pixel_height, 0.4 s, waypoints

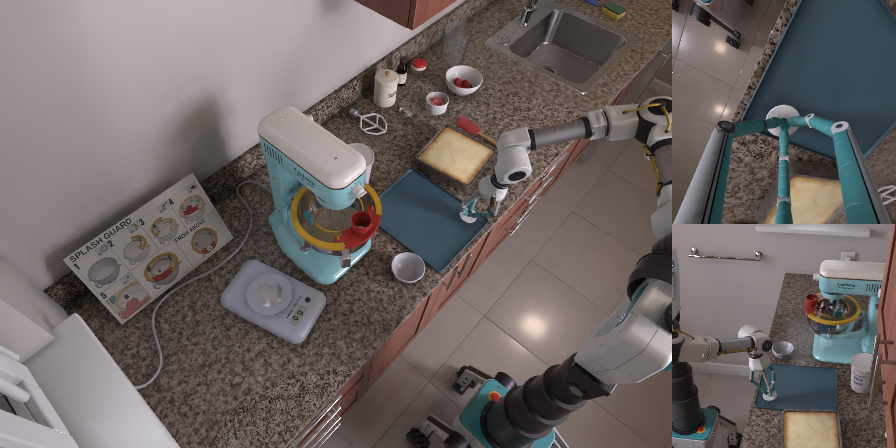R 440 1244 889, -16 98 15, -70 -22 68, 12, tips 0 -11 199, 11 7 199, -11 7 199. Base. Camera 1296, 0 83 56, 100 0 0

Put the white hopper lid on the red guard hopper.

R472204092500500500488t500504499i494496498m507497498 B500500500
